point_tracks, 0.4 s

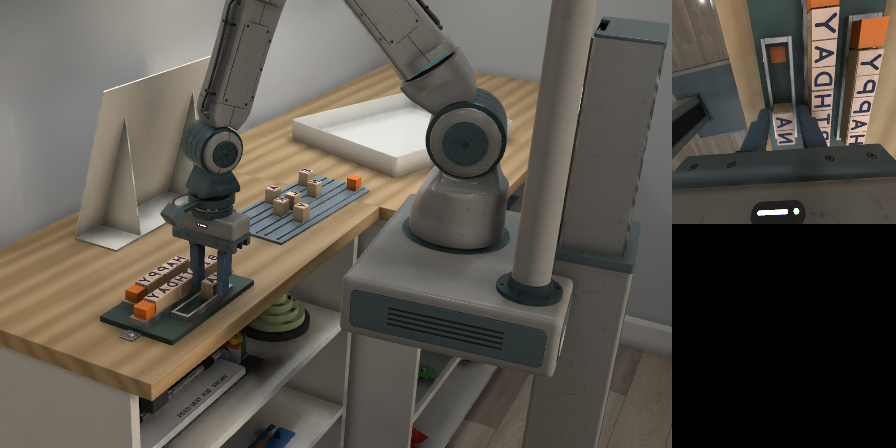R -194 91 1428, -7 91 40, -89 -24 39, 34. Base. Camera 1505, 5 -91 -40
0: (210.6, 210.7, 1.379)
1: (224.2, 286.6, 1.417)
2: (195.1, 277.4, 1.438)
base: (0.000, 0.000, 0.000)

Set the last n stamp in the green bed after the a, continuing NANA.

0: (218.7, 177.1, 1.385)
1: (232.0, 253.5, 1.423)
2: (203.0, 244.8, 1.444)
